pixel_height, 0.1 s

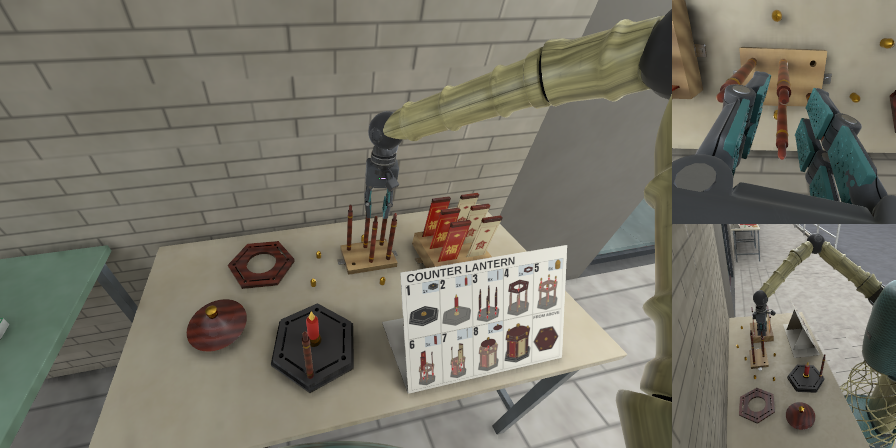R 118 515 677, -1 100 0, -100 -1 5, 36. Base. Head -3 40. Camera 759, 0 65 76, 100 0 0

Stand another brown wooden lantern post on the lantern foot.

R375211230500500500500 B500500500
